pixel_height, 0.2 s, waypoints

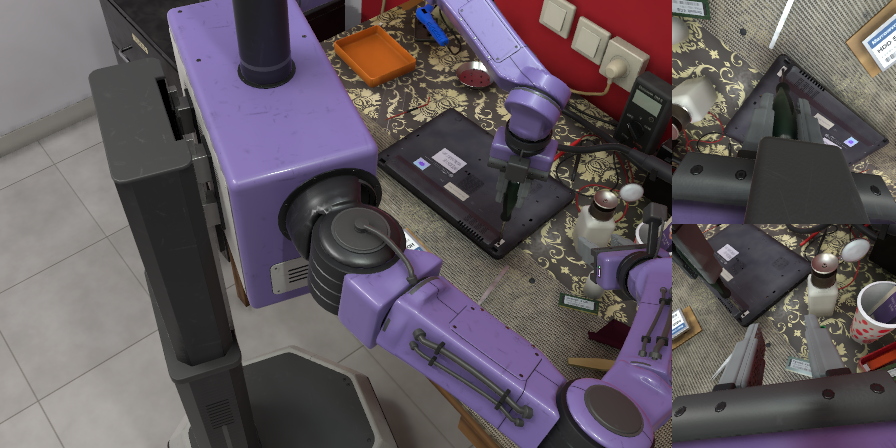R 405 918 697, -9 58 81, 99 0 10, 42. L 287 932 815, 0 100 -1, -93 0 36, 23. Base. Camera 1096, 0 78 63, 100 1 0

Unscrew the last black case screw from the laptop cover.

R599245178 L508192165500584499477 B500500500
